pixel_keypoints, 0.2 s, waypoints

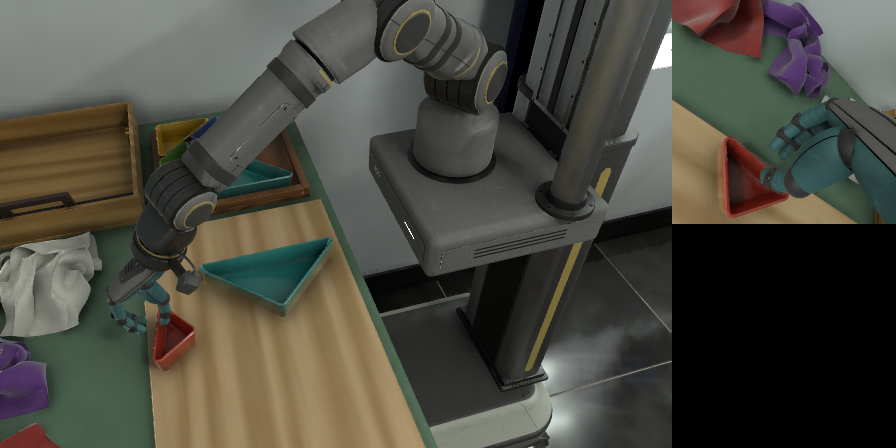R -247 130 786, 16 71 69, -98 20 1, 18, tips 12 24 104, 20 54 105, 6 55 105. Base. Camera 1486, 0 -73 -69

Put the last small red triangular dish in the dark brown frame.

R285576529334656526307664526t500499500i500501500m500500500 B500500500
